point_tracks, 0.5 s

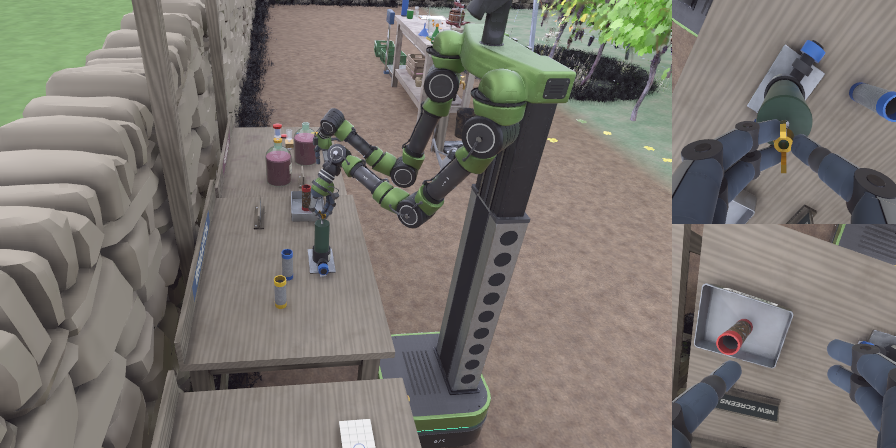R -55 -248 2020, -4 83 56, 47 51 -72, 70, tips 0 -44 146, 12 43 147, -12 43 147. L -52 -37 1795, -3 83 56, -82 30 -49, 5, tips 0 14 144, 12 -9 146, -12 -7 146. Base. Camera 2016, 4 -83 -56
0: (322.6, 138.0, 1.953)
1: (317.3, 160.0, 2.053)
2: (326.9, 168.9, 1.988)
3: (0.000, -0.044, 0.146)
4: (0.012, 0.043, 0.147)
5: (-0.012, 0.043, 0.147)
10: (321.7, 185.3, 1.728)
11: (318.3, 214.2, 1.789)
12: (323.8, 212.3, 1.801)
13: (0.000, 0.014, 0.144)
14: (0.012, -0.009, 0.146)
15: (-0.012, -0.007, 0.146)
base: (0.000, 0.000, 0.000)

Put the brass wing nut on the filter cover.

0: (322.7, 138.1, 1.952)
1: (317.3, 160.1, 2.052)
2: (327.0, 169.1, 1.987)
5: (-0.012, 0.044, 0.147)
10: (321.7, 185.5, 1.725)
11: (318.9, 214.2, 1.788)
12: (323.3, 212.7, 1.797)
13: (0.000, 0.002, 0.140)
14: (0.012, 0.005, 0.140)
15: (-0.012, -0.001, 0.144)
